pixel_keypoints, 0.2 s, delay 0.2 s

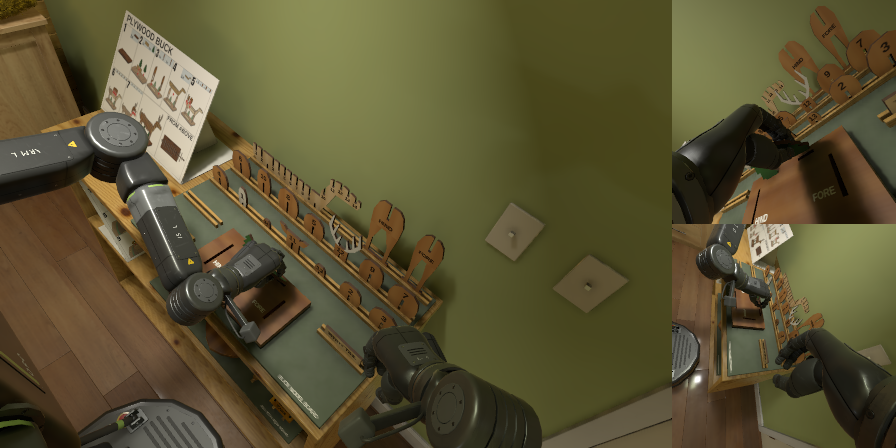R 59 211 553, -15 63 76, -20 -78 60, 14, tips 15 32 125, 24 61 126, 6 61 125, -10 40 66, -21 39 59. L -132 103 866, 9 25 96, -66 74 -13, 2, tips 15 -37 125, 24 -54 126, 6 -54 126, -10 -42 57, -22 -41 52. Base. Camera 1703, 14 -63 -76

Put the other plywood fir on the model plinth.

R566678500545747503539715498t500500500i500500500m501500500r500500500l499500500 L423558509434578507439570507t502491498i499505498m500505498r500500500l501500501 B500500500
